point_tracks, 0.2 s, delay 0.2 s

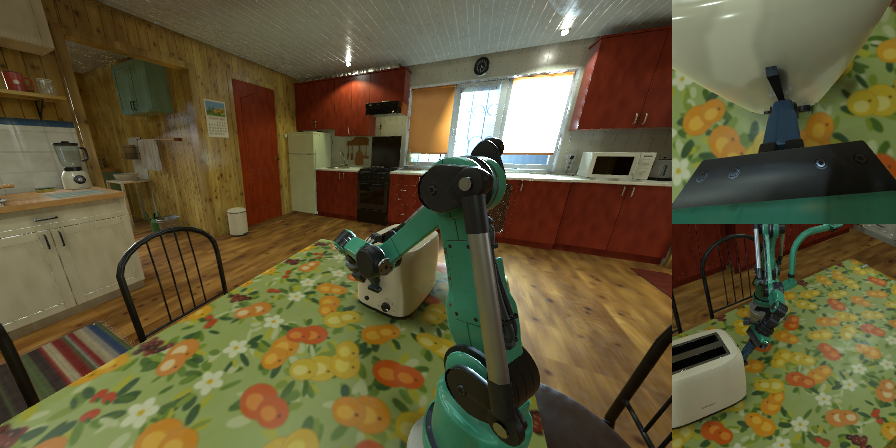R 99 143 623, 44 59 68, 77 15 -63, 0. Camera 432, 0 -96 -29
0: (355.8, 255.4, 0.542)
1: (370.4, 277.9, 0.629)
2: (377.2, 280.2, 0.616)

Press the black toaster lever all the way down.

0: (355.8, 260.5, 0.545)
1: (370.2, 282.2, 0.633)
2: (377.0, 284.6, 0.620)
